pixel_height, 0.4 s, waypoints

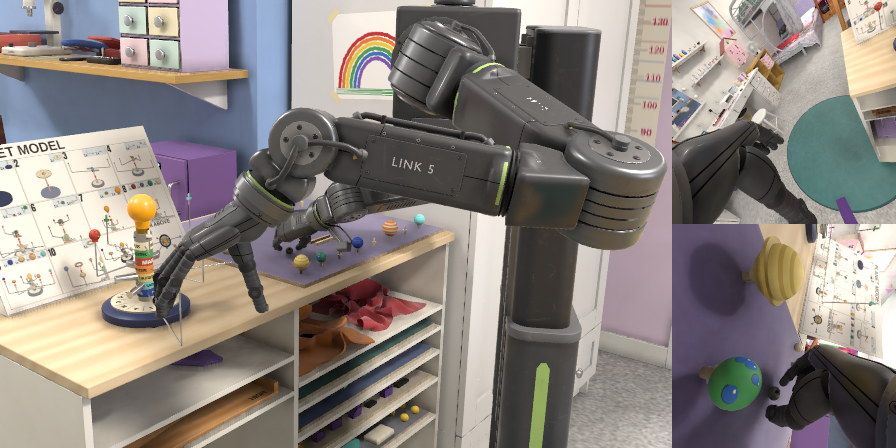R -89 501 1590, -14 67 73, -98 0 -19, 16, tips 12 19 105, 13 59 105, 5 36 62, -9 34 56, -18 34 50. L -123 309 777, 0 100 0, 100 0 3, 81, tips 13 10 103, 18 -89 104, 3 -90 105, -11 -90 102, -24 -88 86. Base. Camera 525, 1 27 96, 100 -2 0

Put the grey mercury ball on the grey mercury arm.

R288245025443500489501t500500500i500500500m500500500r500500500l501499500 L213302217 B500500500
